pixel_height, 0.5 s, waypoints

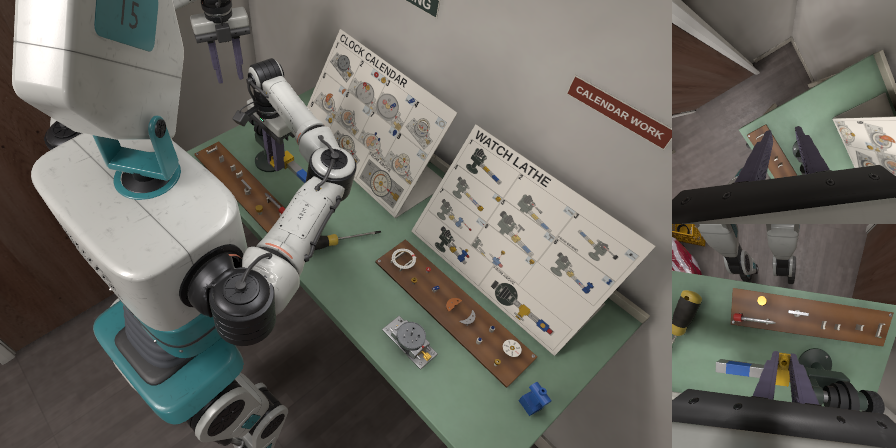R -142 923 910, 0 100 0, -64 0 77, 19. L -265 805 1106, 0 100 0, 95 0 32, 42. Base. Camera 1003, 1 79 61, 100 -1 0

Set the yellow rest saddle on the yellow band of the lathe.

R275161081500500500514 L229074198 B500500500
